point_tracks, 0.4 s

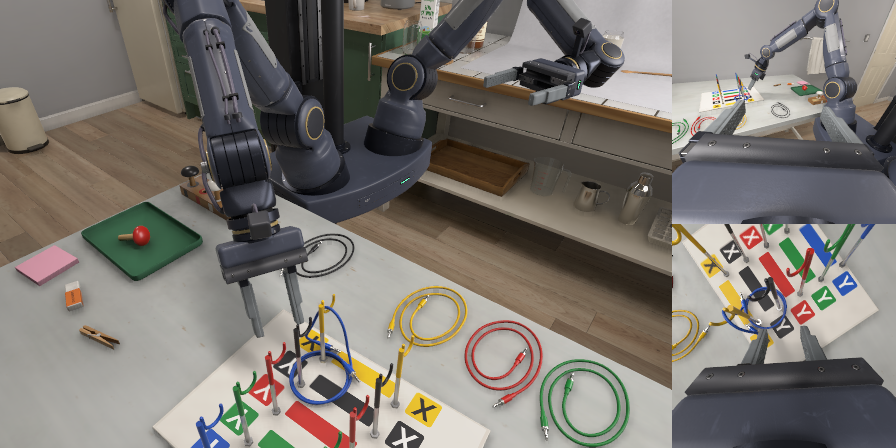R -80 133 613, 21 97 14, -92 24 -32, 46. L 331 -253 837, -91 31 -29, -41 -50 76, 110. Camera 1347, -1 -81 -59
0: (256.6, 235.7, 0.596)
1: (299.5, 312.3, 0.623)
2: (253.6, 327.3, 0.602)
10: (559.2, 74.7, 0.872)
11: (487.4, 79.5, 0.887)
12: (537.0, 98.2, 0.788)

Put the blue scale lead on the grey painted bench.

0: (264.9, 270.3, 0.603)
1: (306.8, 344.7, 0.630)
2: (261.7, 360.5, 0.609)
10: (559.2, 74.8, 0.872)
11: (487.4, 79.6, 0.887)
12: (536.9, 98.2, 0.788)
